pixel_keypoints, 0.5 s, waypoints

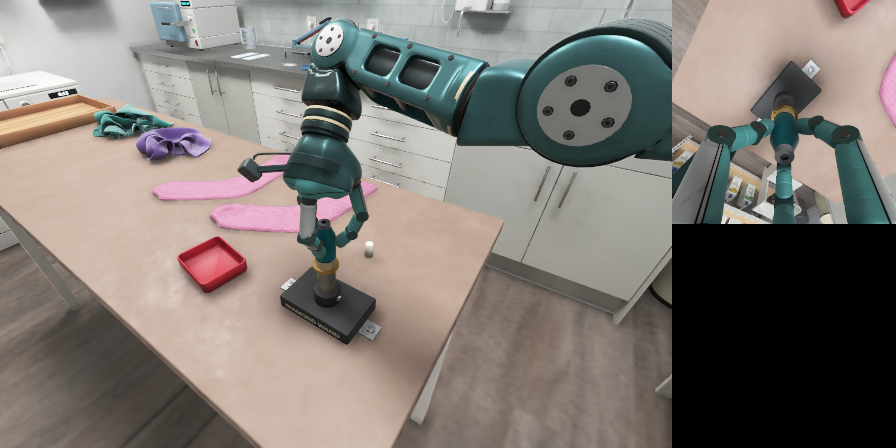R -15 23 484, 2 81 59, 41 -54 73, 26, tips 0 -22 152, 20 12 152, -17 10 152. Base. Camera 460, -2 -80 -60

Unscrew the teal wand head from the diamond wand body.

R484412495477537496499508499t500495500i504503500m495503501 B500500500
